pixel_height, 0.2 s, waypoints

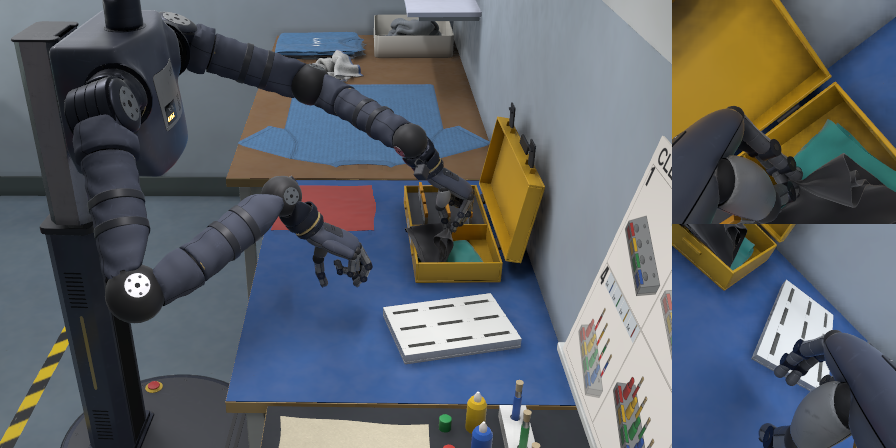R -3 834 1302, 0 100 1, 99 -1 11, 47, tips 15 16 125, 24 78 126, 7 78 126, -10 40 66, -21 39 60. L 250 856 1550, -1 100 0, -100 -1 3, 0, tips 13 -34 124, 23 -45 124, 6 -47 126, -10 -43 56, -22 -42 51. Base. Camera 946, -1 48 88, 100 1 0

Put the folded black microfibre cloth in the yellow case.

R339278112500500500499t500500500i500500500m500500500r500500500l500500500 L459231072500500499500t506469486i496513494m498515491r500500500l500500500 B500500500
